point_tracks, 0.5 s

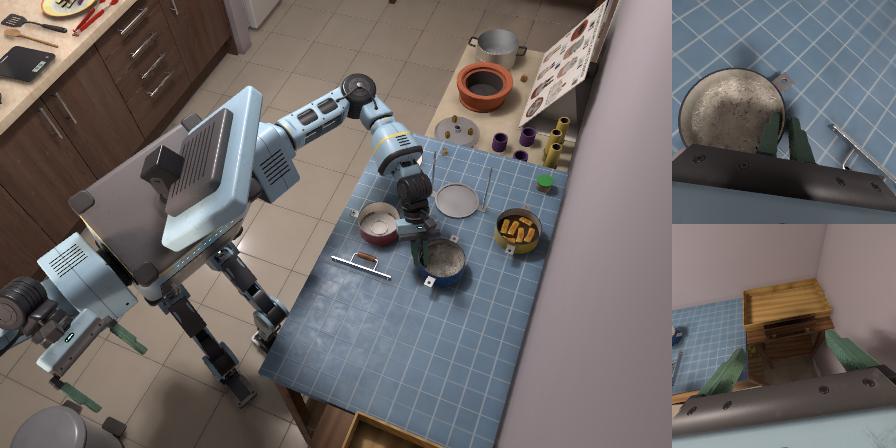R -385 269 980, 73 65 21, -45 69 -57, 110. L 232 100 1522, 13 93 35, -99 14 0, 15. Base. Camera 1376, -9 -57 -82
0: (60.1, 334.0, 0.955)
1: (140.8, 345.5, 1.017)
2: (91.0, 407.7, 0.943)
10: (416.1, 218.7, 1.481)
11: (413.4, 260.5, 1.522)
12: (425.9, 258.7, 1.522)
base: (0.000, 0.000, 0.000)

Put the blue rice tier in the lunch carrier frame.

10: (416.2, 217.7, 1.477)
11: (416.1, 259.2, 1.518)
12: (423.3, 258.1, 1.518)
